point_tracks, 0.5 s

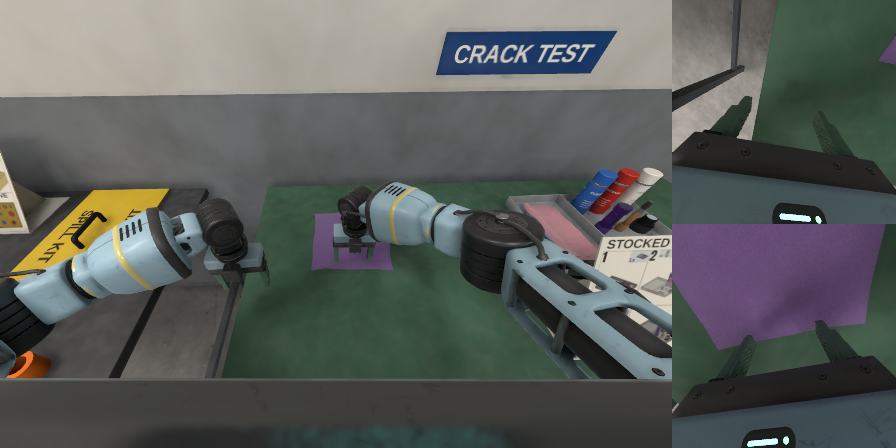R 49 98 748, 0 70 72, 100 -1 1, 84. L -217 143 615, -1 70 72, 100 -5 7, 85. Base. Head 0 46. Camera 643, 0 -70 -72
0: (353.9, 228.5, 0.662)
1: (334.1, 256.2, 0.747)
2: (369.1, 255.9, 0.748)
10: (231.9, 251.1, 0.529)
11: (267.7, 280.0, 0.619)
12: (223.6, 283.1, 0.612)
base: (0.000, 0.000, 0.000)
head: (0.002, 0.799)

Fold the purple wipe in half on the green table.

0: (353.7, 228.0, 0.667)
1: (334.1, 255.5, 0.753)
2: (368.9, 255.2, 0.754)
10: (236.7, 250.9, 0.533)
11: (271.4, 281.1, 0.619)
12: (228.2, 281.4, 0.617)
head: (0.000, 0.799)
